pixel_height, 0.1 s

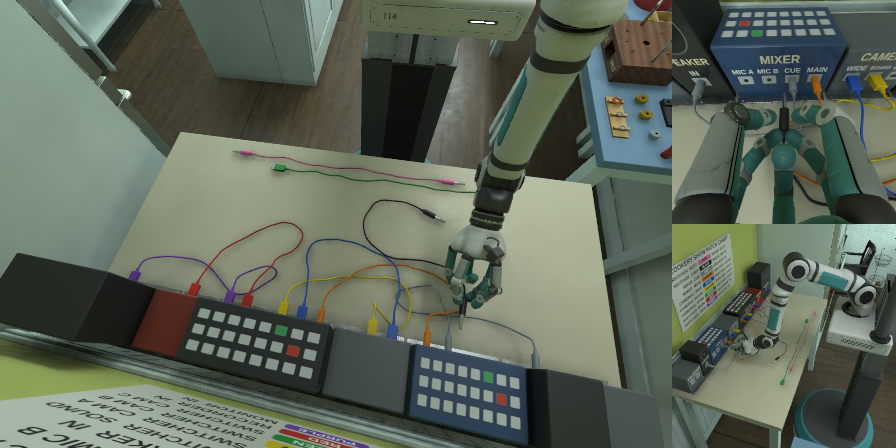R 226 654 125, -21 58 -79, -45 66 60, 23, tips 0 -28 146, 27 -9 147, 6 7 145, 12 -17 93, -8 -4 145. Base. Camera 735, -6 91 41, 100 7 0

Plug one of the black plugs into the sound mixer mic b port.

R472304074500494499485t500500500i500500499m493494495r500500500l510506493 B500500500
